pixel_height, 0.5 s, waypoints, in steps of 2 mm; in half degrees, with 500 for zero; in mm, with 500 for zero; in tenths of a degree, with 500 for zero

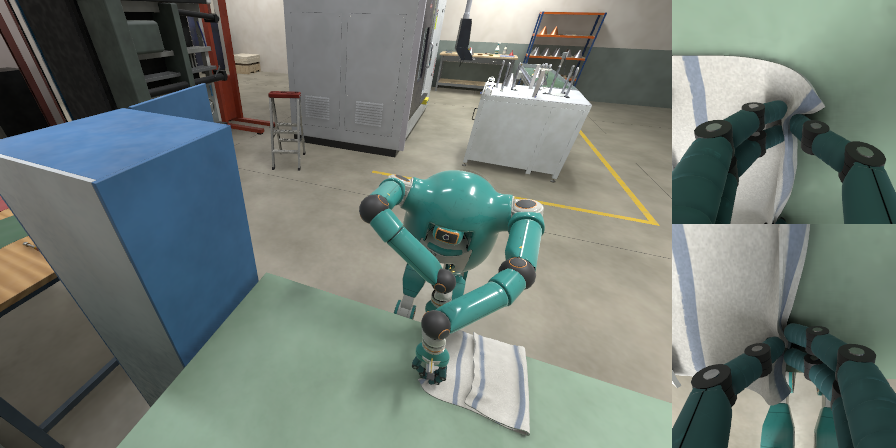R 360 887 633, 12 99 -5, -93 13 34, 0, tips 0 -8 147, 12 8 148, -12 7 148. L 295 888 481, 12 99 -4, -92 12 37, 0, tips 0 12 145, 12 -5 147, -12 -4 147. Base. Camera 1706, 1 57 82, 100 -2 0

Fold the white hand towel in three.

R439330415500501501500t500532479i500473485m500475485 L431374414502500505500t500471482i500524487m500523487
